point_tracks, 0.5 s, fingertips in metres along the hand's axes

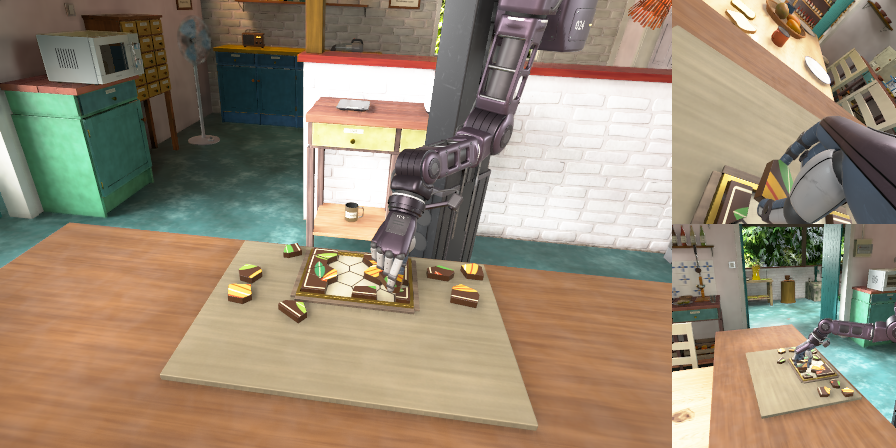R 106 97 719, -4 88 48, -44 41 -80, 24, tips 13 14 104, 13 64 105, 5 37 53, -8 34 48, -18 34 44. Base. Camera 497, 4 -88 -48
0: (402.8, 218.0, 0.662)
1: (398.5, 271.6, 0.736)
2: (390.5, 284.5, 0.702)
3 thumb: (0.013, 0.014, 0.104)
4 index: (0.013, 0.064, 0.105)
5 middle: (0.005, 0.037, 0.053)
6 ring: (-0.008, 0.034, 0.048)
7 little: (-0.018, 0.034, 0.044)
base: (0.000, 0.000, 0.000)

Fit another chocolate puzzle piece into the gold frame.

0: (382.0, 208.5, 0.697)
1: (372.7, 262.6, 0.765)
2: (380.2, 270.7, 0.742)
3 thumb: (0.013, 0.026, 0.102)
4 index: (0.014, 0.053, 0.103)
6 ring: (-0.008, 0.035, 0.048)
